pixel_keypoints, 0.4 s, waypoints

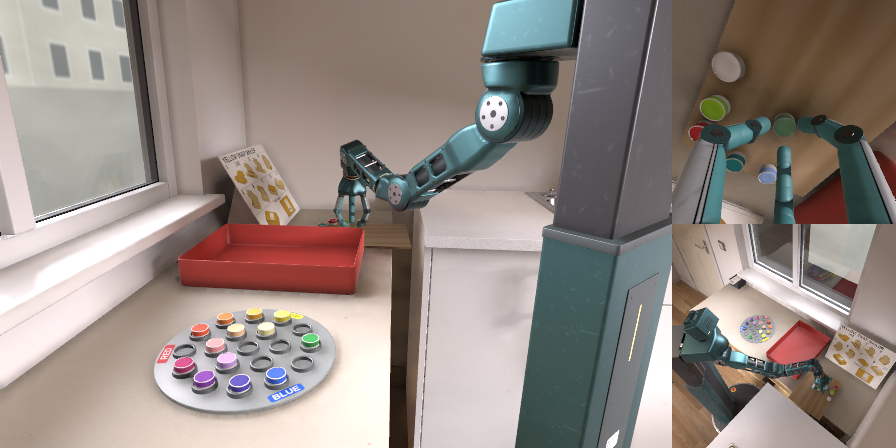R 52 -8 1389, 0 96 27, -2 27 -96, 37, tips 0 -27 153, 24 14 153, -23 13 153. Base. Camera 1239, -1 -96 -27

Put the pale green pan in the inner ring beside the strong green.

R515448503515499500515505506t500500500i500500500m500500500 B500500500
